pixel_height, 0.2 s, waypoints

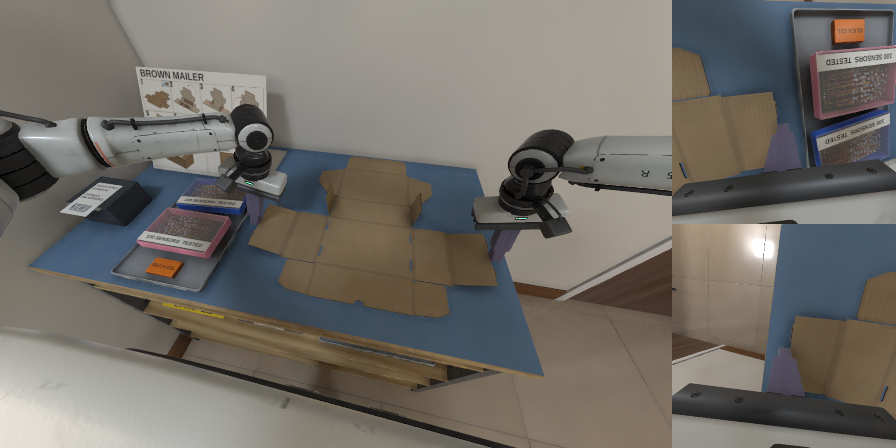R 366 440 274, 25 97 -5, -95 26 19, 0. L -209 441 386, -25 97 5, -95 -25 18, 0. Base. Head 12 50. Camera 479, 0 77 64, 100 0 0

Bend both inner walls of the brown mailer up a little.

R492247065499500498500 L259212064501501502500 B500500500
